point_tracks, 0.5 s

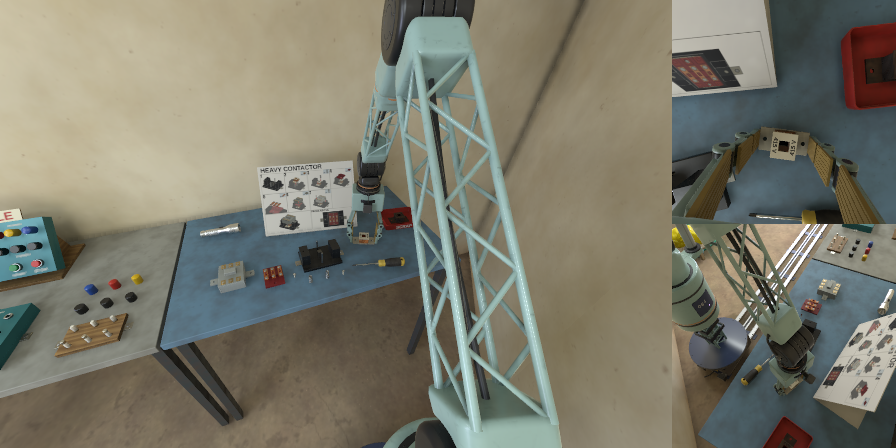R 121 57 1071, 0 79 62, 100 4 -5, 91. Base. Head -20 38. Camera 725, 0 -79 -61
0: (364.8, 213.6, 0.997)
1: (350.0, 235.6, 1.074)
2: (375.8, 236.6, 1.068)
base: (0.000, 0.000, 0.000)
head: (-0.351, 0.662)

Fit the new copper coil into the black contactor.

0: (363.2, 208.9, 0.977)
1: (349.3, 231.3, 1.056)
2: (373.3, 233.1, 1.046)
